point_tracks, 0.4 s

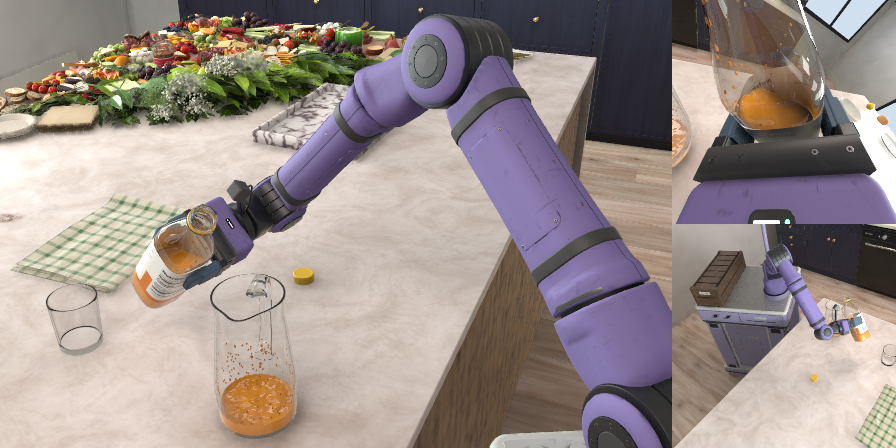R -232 48 1142, -74 43 -52, -57 -81 15, 73. Camera 792, -2 -88 -48
0: (242.3, 220.7, 1.204)
1: (193.8, 281.4, 1.135)
2: (159.6, 229.9, 1.149)

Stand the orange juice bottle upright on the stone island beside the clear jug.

0: (245.5, 222.6, 1.247)
1: (199.0, 277.0, 1.168)
2: (165.3, 236.6, 1.204)
